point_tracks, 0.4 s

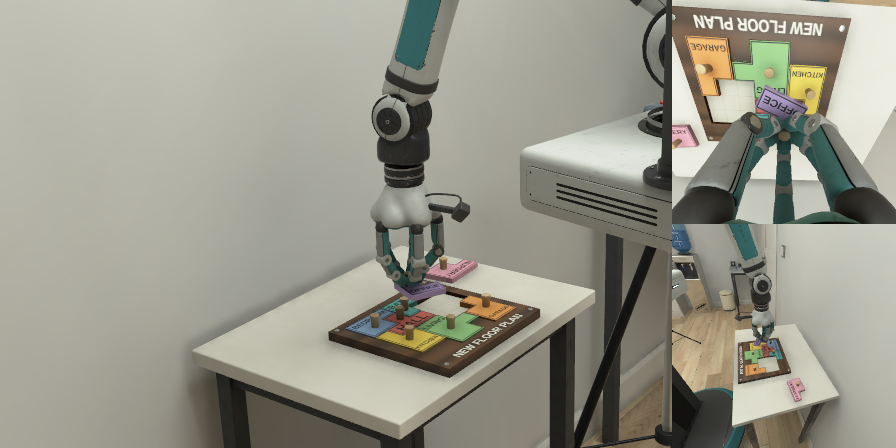R 111 78 1715, 6 94 33, -100 5 4, 8, tips 0 -12 146, 12 -4 146, 7 10 146, -7 9 146, -11 -4 146. Base. Camera 752, -6 -94 -33
0: (404.4, 199.7, 1.676)
1: (416.7, 273.7, 1.715)
2: (398.3, 274.5, 1.716)
3: (0.000, -0.012, 0.146)
4: (0.012, -0.004, 0.146)
5: (0.007, 0.010, 0.146)
6: (-0.007, 0.009, 0.146)
7: (-0.011, -0.004, 0.146)
base: (0.000, 0.000, 0.000)

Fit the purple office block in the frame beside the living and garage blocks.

0: (431.8, 208.5, 1.733)
1: (440.2, 278.9, 1.776)
2: (429.1, 281.6, 1.769)
3: (0.000, -0.007, 0.144)
4: (0.004, -0.002, 0.142)
5: (0.002, 0.004, 0.142)
6: (-0.002, 0.002, 0.141)
7: (-0.003, -0.001, 0.141)
